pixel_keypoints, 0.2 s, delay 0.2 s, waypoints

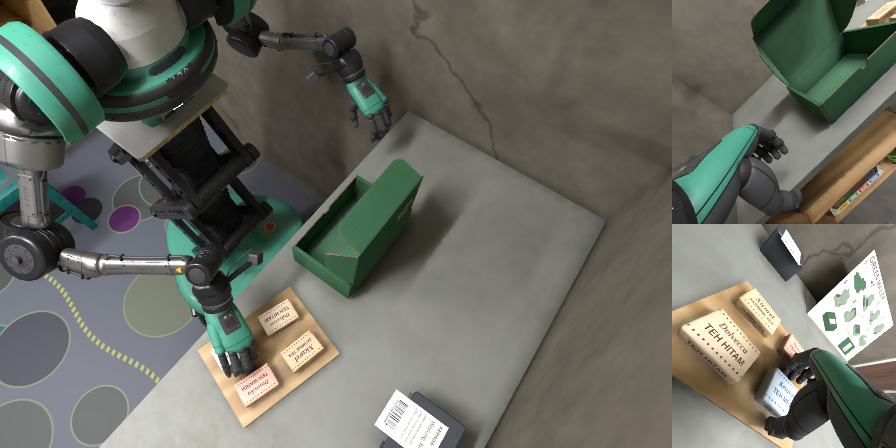R -210 261 913, -23 60 77, 61 70 -37, 63, tips 15 8 125, 21 86 125, 4 86 125, -12 86 122, -27 88 109. L 74 -241 1114, 4 52 85, -67 -62 41, 52, tips 15 -13 124, 21 -80 125, 4 -80 125, -12 -81 121, -27 -82 109. Base. Camera 1755, 1 -48 -88

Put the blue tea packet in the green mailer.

R403648505391663503410706506t500502500i500498500m500498500r500498500l500499500 L529305500519349499536369502t500500500i500500500m500501500r500500500l500500500 B500500500
